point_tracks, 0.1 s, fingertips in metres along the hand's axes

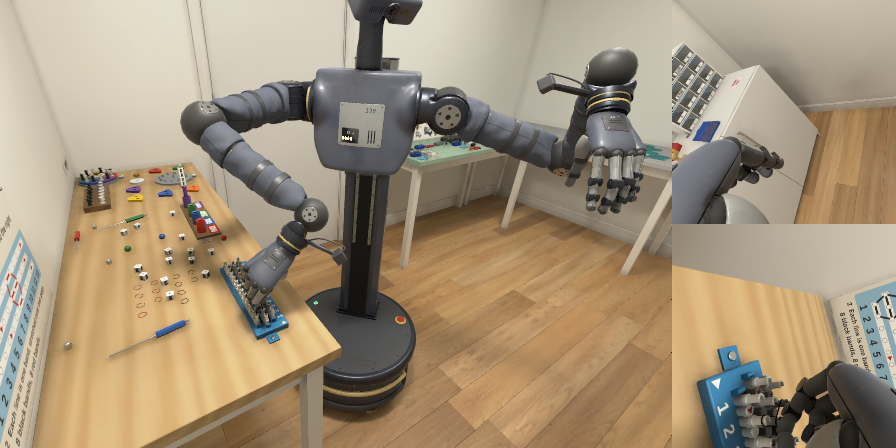R -169 167 721, -41 70 59, -48 39 -79, 0, tips 17 41 106, 20 51 108, 7 44 67, -10 42 60, -21 41 54. L 443 -58 587, -3 88 47, 25 -44 86, 96, tips 15 12 123, 21 -106 124, 4 -106 125, -13 -107 122, -28 -104 102. Base. Camera 530, 3 -88 -47
0: (274.6, 265.0, 0.650)
1: (261.5, 296.1, 0.729)
2: (255.5, 301.3, 0.714)
3 thumb: (0.017, 0.041, 0.106)
4 index: (0.020, 0.051, 0.108)
5 middle: (0.007, 0.044, 0.067)
6 ring: (-0.010, 0.042, 0.060)
7 little: (-0.021, 0.041, 0.054)
10: (609.4, 122.2, 0.532)
11: (569.7, 180.2, 0.637)
12: (595.4, 203.6, 0.537)
13 thumb: (0.015, 0.012, 0.123)
14 index: (0.021, -0.106, 0.124)
15 middle: (0.004, -0.106, 0.125)
16 ring: (-0.013, -0.107, 0.122)
17 little: (-0.028, -0.104, 0.102)
base: (0.000, 0.000, 0.000)

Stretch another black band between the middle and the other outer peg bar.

0: (269.3, 263.9, 0.653)
1: (259.0, 296.9, 0.731)
2: (253.0, 302.1, 0.715)
3 thumb: (0.018, 0.046, 0.104)
4 index: (0.020, 0.047, 0.106)
5 middle: (0.007, 0.044, 0.065)
6 ring: (-0.010, 0.042, 0.058)
7 little: (-0.021, 0.041, 0.053)
10: (609.1, 122.0, 0.532)
11: (569.4, 180.0, 0.637)
12: (595.1, 203.4, 0.537)
